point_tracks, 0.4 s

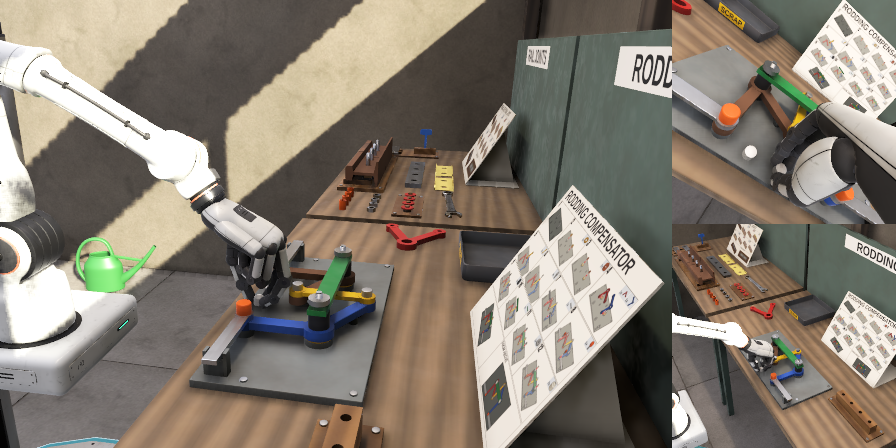R -148 133 1049, -2 95 31, 98 8 -17, 9, tips 21 51 176, 34 80 179, 9 83 178, -14 61 80, -31 59 72. Base. Camera 1341, 2 -95 -31
0: (255.5, 233.6, 1.011)
1: (249.7, 292.7, 1.051)
2: (264.5, 294.2, 1.046)
3: (0.021, 0.051, 0.176)
4: (0.034, 0.080, 0.179)
5: (0.009, 0.083, 0.178)
6: (-0.014, 0.061, 0.080)
7: (-0.031, 0.059, 0.072)
base: (0.000, 0.000, 0.000)

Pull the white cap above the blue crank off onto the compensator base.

0: (255.4, 233.4, 1.011)
1: (252.1, 292.7, 1.050)
2: (262.2, 293.7, 1.047)
3: (0.022, 0.060, 0.174)
4: (0.032, 0.075, 0.176)
5: (0.009, 0.078, 0.175)
6: (-0.014, 0.061, 0.079)
